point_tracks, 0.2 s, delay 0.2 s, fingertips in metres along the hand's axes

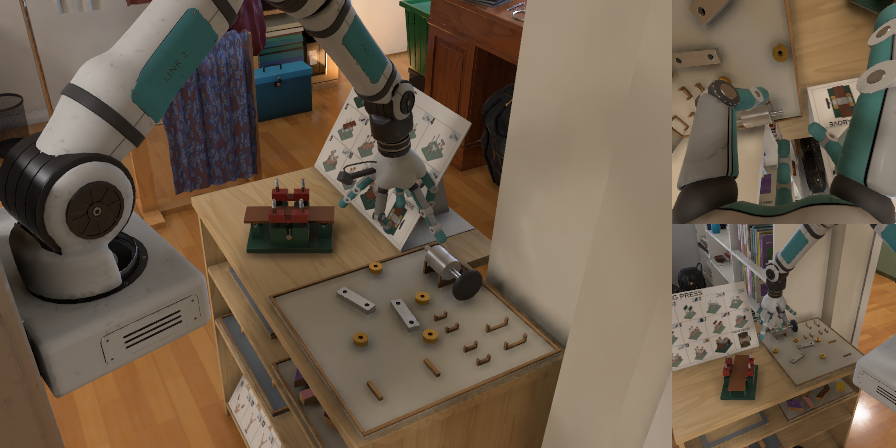R 126 -17 1306, 14 78 61, 61 -55 57, 68, tips 0 -42 146, 113 -36 129, 24 34 146, -25 34 146, -111 -36 131. Base. Camera 842, -1 -83 -55
0: (395.0, 161.7, 1.233)
1: (387.6, 226.6, 1.282)
2: (413.1, 201.7, 1.331)
3 thumb: (0.000, -0.042, 0.146)
4 index: (0.113, -0.036, 0.129)
5 middle: (0.024, 0.034, 0.146)
6 ring: (-0.025, 0.034, 0.146)
7 little: (-0.111, -0.036, 0.131)
base: (0.000, 0.000, 0.000)

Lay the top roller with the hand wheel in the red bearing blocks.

0: (437.0, 183.0, 1.215)
1: (428.1, 245.0, 1.275)
2: (461.2, 220.2, 1.307)
7 little: (-0.113, -0.037, 0.130)
